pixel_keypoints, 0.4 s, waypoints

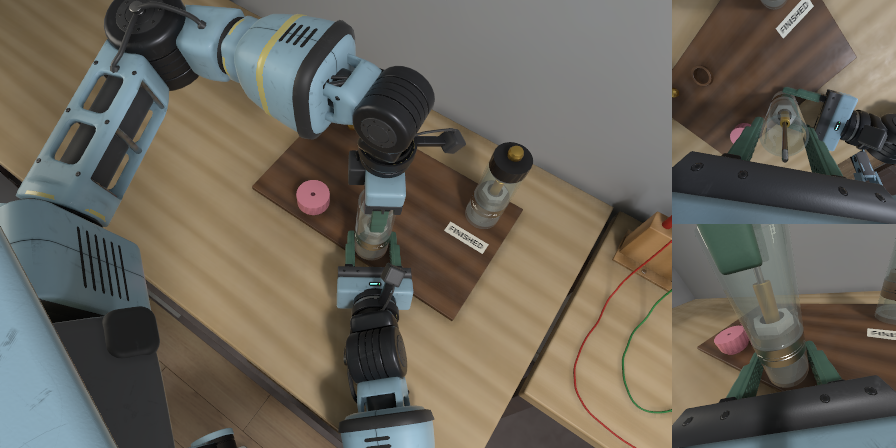R 59 27 817, 2 -73 68, 100 2 0, 57. L 60 -27 719, -1 46 89, -3 89 -46, 57. Base. Camera 774, 1 -46 -89

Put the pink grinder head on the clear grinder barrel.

R537613500514523500554523500 L548400501540514495540432506
